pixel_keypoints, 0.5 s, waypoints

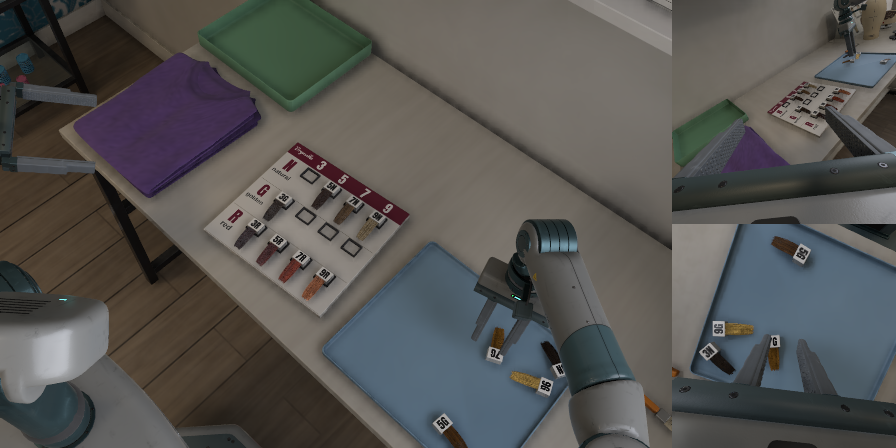R 274 204 1100, -13 68 72, -86 -44 25, 42. L -434 -160 1095, 92 4 40, 14 90 -41, 128. Base. Camera 1103, 2 -54 -84

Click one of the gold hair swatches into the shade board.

R681624510679691512645675507 L177352500253417500255311500 B500500500
